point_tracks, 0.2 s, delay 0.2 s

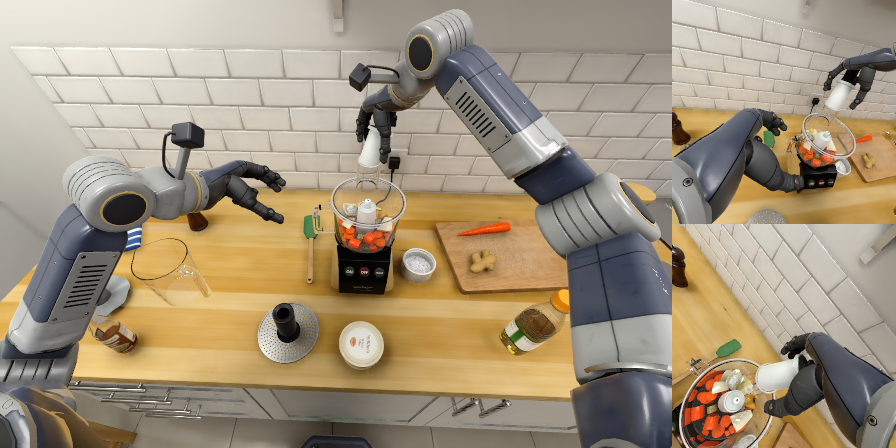R 80 -168 583, -1 70 71, -36 -67 65, 78, tips 15 0 124, 24 93 126, 6 93 125, -10 40 66, -21 39 59. L -108 -44 492, 74 39 56, 14 72 -68, 75, tips 15 -2 125, 24 -92 125, 6 -92 126, -10 -40 66, -21 -39 60. Base. Head 2 46. Camera 655, 0 -69 -72
0: (379.3, 85.4, 0.497)
1: (383.1, 156.3, 0.551)
2: (362.4, 134.3, 0.615)
3: (0.015, 0.000, 0.124)
4: (0.024, 0.093, 0.126)
5: (0.006, 0.093, 0.125)
6: (-0.010, 0.040, 0.066)
7: (-0.021, 0.039, 0.059)
10: (210.1, 165.2, 0.425)
11: (275.4, 217.1, 0.459)
12: (276.0, 182.5, 0.524)
13: (0.015, -0.002, 0.125)
14: (0.024, -0.092, 0.125)
15: (0.006, -0.092, 0.126)
16: (-0.010, -0.040, 0.066)
17: (-0.021, -0.039, 0.060)
base: (0.000, 0.000, 0.000)
head: (0.035, 0.804)

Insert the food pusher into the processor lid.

0: (388.5, 74.3, 0.499)
1: (385.2, 145.9, 0.547)
2: (366.2, 128.9, 0.606)
3: (0.015, 0.010, 0.125)
4: (0.024, 0.088, 0.126)
5: (0.006, 0.088, 0.125)
7: (-0.021, 0.040, 0.058)
10: (209.9, 165.3, 0.425)
11: (275.3, 217.2, 0.459)
12: (275.8, 182.7, 0.524)
15: (0.006, -0.091, 0.126)
17: (-0.022, -0.039, 0.060)
head: (0.037, 0.804)
